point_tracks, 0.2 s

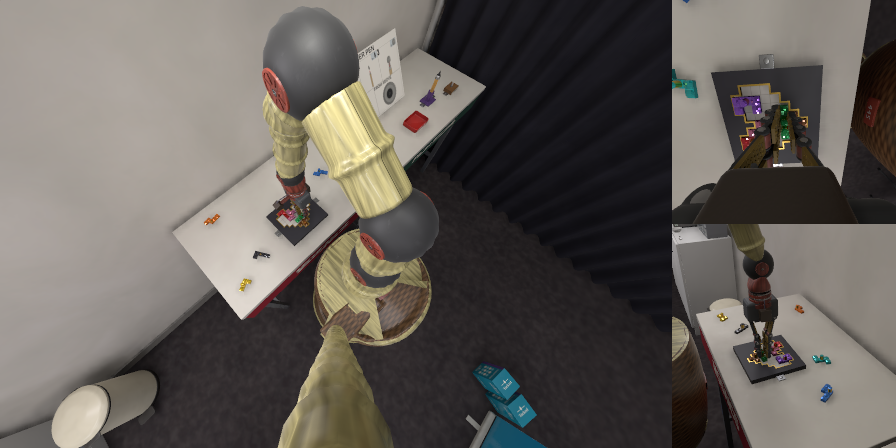R -135 -50 920, 0 37 93, 70 66 -26, 11. Camera 892, 0 -37 -93
0: (297.8, 196.8, 0.809)
1: (299.8, 208.4, 0.924)
2: (304.7, 213.3, 0.916)

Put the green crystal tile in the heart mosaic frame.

0: (297.9, 197.1, 0.811)
1: (300.7, 209.4, 0.925)
2: (303.9, 212.6, 0.920)
